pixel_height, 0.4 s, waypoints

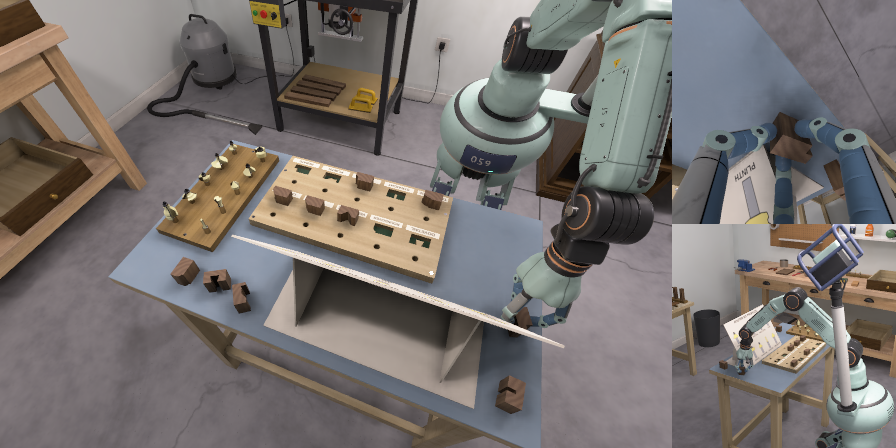R 341 597 245, -8 99 -15, -6 -15 -99, 24, tips 0 -17 146, 20 10 146, -18 10 146. Base. Camera 612, -1 79 61, 100 1 0

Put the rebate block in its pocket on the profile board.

R518306031500503500485t500504498i494497497m507497497 B500500500
